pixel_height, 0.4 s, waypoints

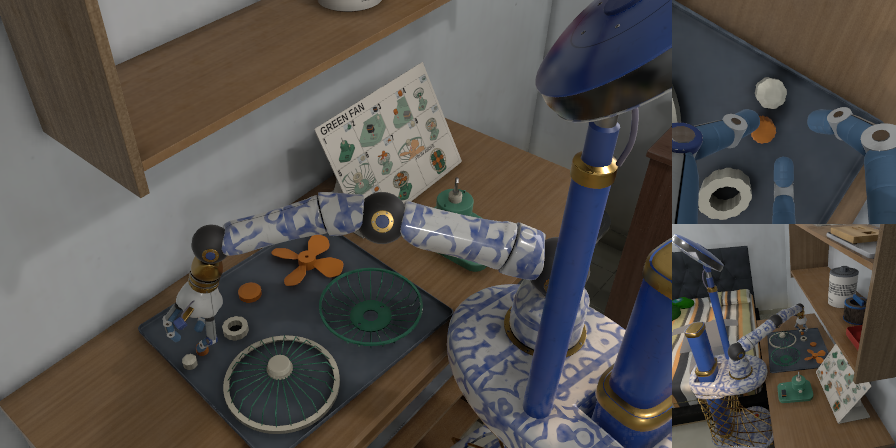R -349 1131 974, -30 95 -8, -66 -15 74, 45, tips 0 -31 147, 26 15 146, -27 15 146. Base. Camera 1190, -3 65 76, 100 4 0

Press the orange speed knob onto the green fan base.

R191336056500500500499t500500500i500500499m500500500 B500500500
